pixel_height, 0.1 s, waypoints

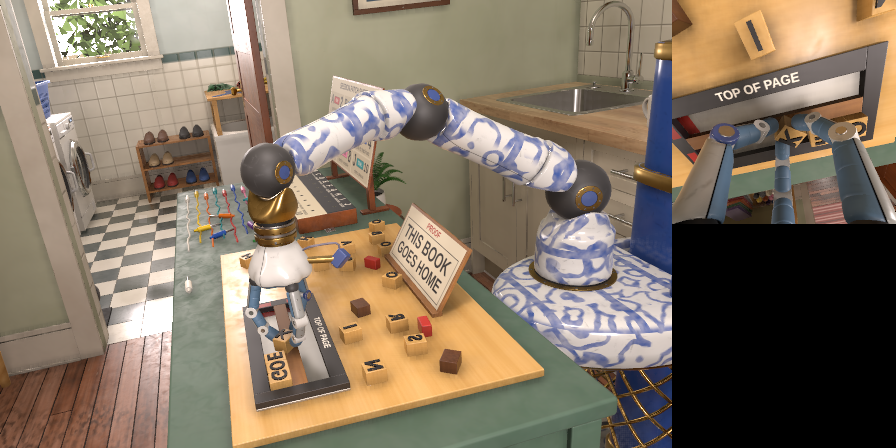R -120 433 714, -2 100 -4, -52 -5 -85, 21, tips 0 -16 145, 18 8 146, -18 8 146. Base. Camera 480, -4 35 94, 99 11 0

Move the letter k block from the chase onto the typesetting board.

R287330050500501499486t500500500i494499498m507499497 B500500500
